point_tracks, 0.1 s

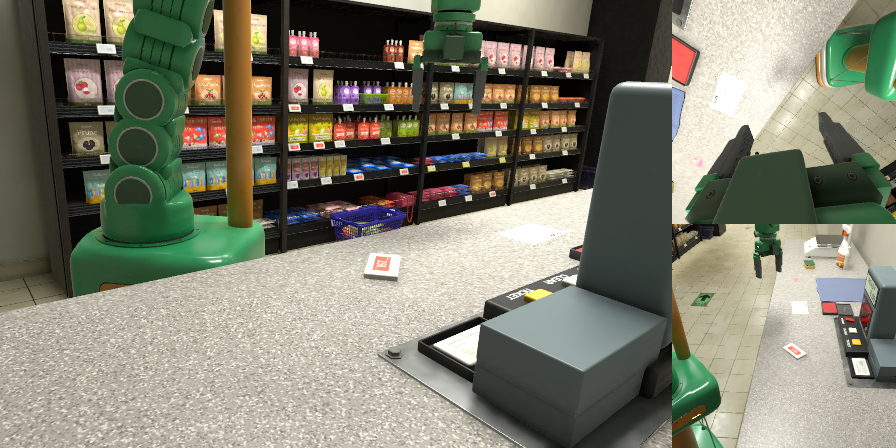R 195 -209 906, -3 96 28, -99 -6 10, 94. Camera 266, 4 -96 -28
0: (451.6, 33.1, 0.873)
1: (477.9, 106.4, 0.901)
2: (412.6, 103.8, 0.912)

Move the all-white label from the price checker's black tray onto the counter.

0: (450.7, 37.0, 0.848)
1: (478.3, 112.0, 0.876)
2: (411.4, 110.0, 0.880)
